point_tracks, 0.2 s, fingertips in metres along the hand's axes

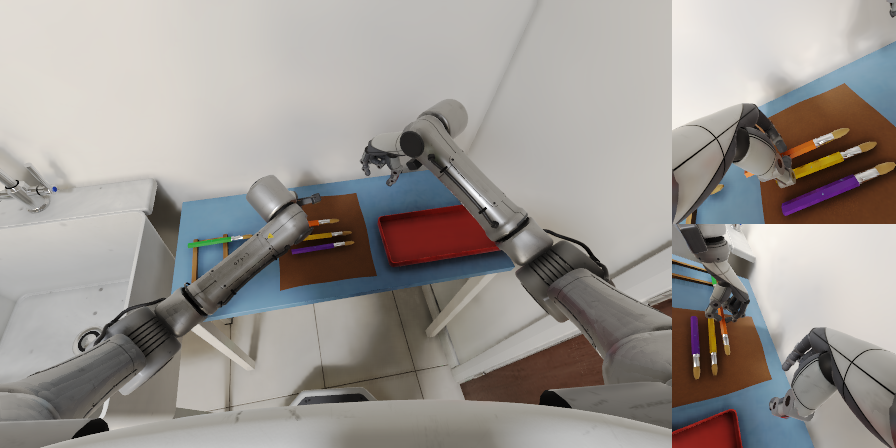R 108 -122 806, 0 56 83, -81 -49 33, 29, tips 13 19 134, 16 82 135, 7 47 80, -11 43 71. L -96 3 854, 22 65 72, 23 68 -69, 0, tips 18 -40 122, 19 -63 123, 7 -48 68, -11 -46 61. Base. Head -3 56. Camera 755, 0 -56 -83
0: (383.2, 138.9, 0.707)
1: (385.6, 179.7, 0.798)
2: (369.2, 171.4, 0.814)
3 thumb: (0.013, 0.019, 0.134)
4 index: (0.016, 0.082, 0.135)
5 middle: (0.007, 0.047, 0.080)
6 ring: (-0.011, 0.043, 0.071)
10: (284.8, 192.1, 0.767)
11: (300.3, 226.7, 0.847)
12: (299.2, 221.6, 0.861)
13 thumb: (0.018, -0.040, 0.122)
14 index: (0.019, -0.063, 0.123)
15 middle: (0.007, -0.048, 0.068)
16 ring: (-0.011, -0.046, 0.061)
base: (0.000, 0.000, 0.000)
head: (-0.055, 0.976)

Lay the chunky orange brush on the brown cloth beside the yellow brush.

0: (383.3, 138.8, 0.707)
1: (385.8, 179.7, 0.798)
2: (369.3, 171.3, 0.814)
5 middle: (0.007, 0.047, 0.081)
10: (296.3, 191.1, 0.789)
11: (311.3, 224.4, 0.869)
12: (310.1, 219.5, 0.883)
13 thumb: (0.018, -0.047, 0.119)
14 index: (0.020, -0.057, 0.120)
head: (-0.052, 0.975)
